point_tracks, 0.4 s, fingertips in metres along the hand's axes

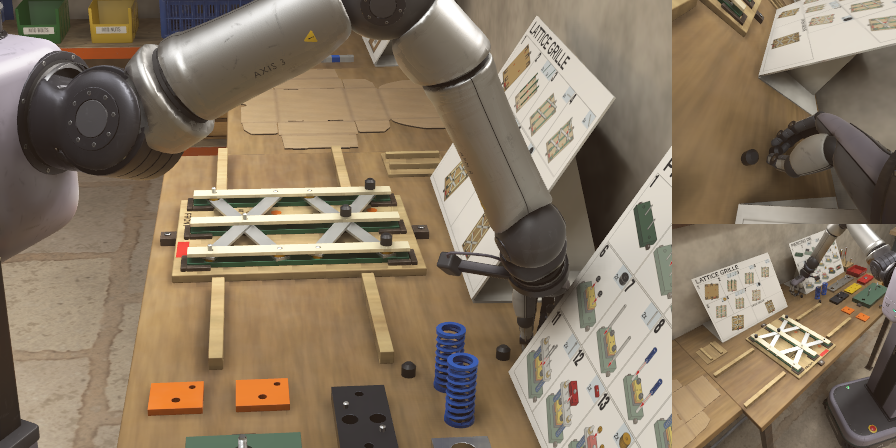R 222 133 1238, -1 92 40, 43 -36 83, 9, tips 13 29 104, 20 50 105, 5 51 105, -8 34 51. Base. Camera 628, 1 -92 -40
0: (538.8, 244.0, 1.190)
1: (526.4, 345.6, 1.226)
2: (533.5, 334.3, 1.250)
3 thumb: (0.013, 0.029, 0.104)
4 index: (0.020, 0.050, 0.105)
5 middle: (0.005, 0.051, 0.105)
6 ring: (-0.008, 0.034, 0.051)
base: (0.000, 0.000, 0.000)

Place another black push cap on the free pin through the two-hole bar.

0: (523.9, 194.3, 1.184)
1: (513.4, 296.4, 1.223)
2: (517.6, 288.9, 1.240)
3 thumb: (0.013, 0.035, 0.103)
4 index: (0.020, 0.047, 0.105)
5 middle: (0.005, 0.048, 0.104)
6 ring: (-0.008, 0.035, 0.050)
